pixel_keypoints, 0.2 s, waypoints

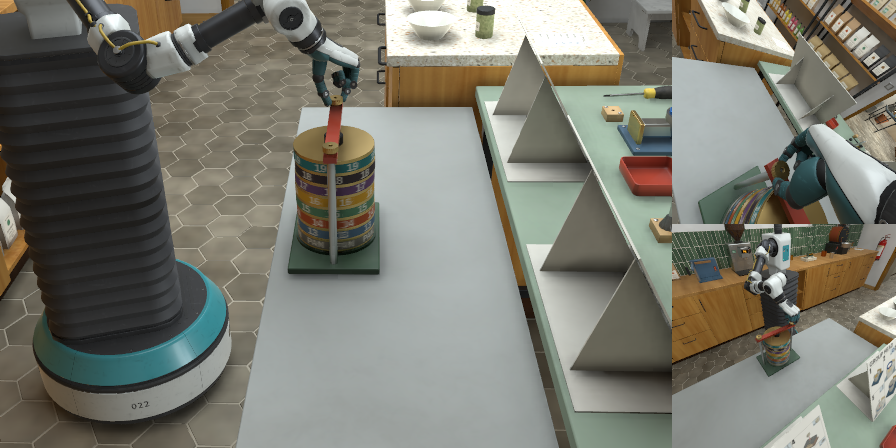R -1 -250 1529, 2 85 53, 86 -28 42, 10, tips 13 29 123, 17 64 125, 6 44 70, -10 40 62, -21 40 56. Base. Camera 878, -2 -84 -54

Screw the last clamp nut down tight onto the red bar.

R497222500494310504503310496t506519494i502479493m500500497r500500497l500500498 B499500500
